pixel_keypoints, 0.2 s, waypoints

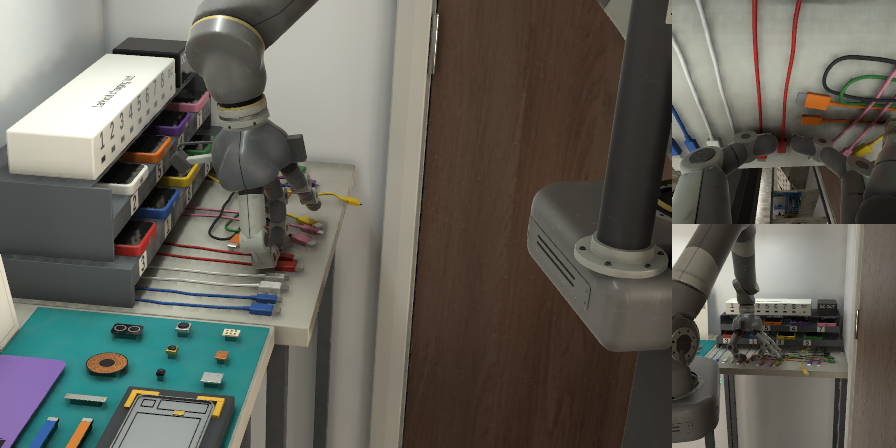R -78 37 1334, 17 90 40, 16 -42 89, 15, tips 0 -20 158, 30 125 157, 0 18 160, -30 125 157. Base. Camera 1415, 4 -92 -39

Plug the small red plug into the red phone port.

R419411500436550502441535499t500500500i500501499m500501501r500500500
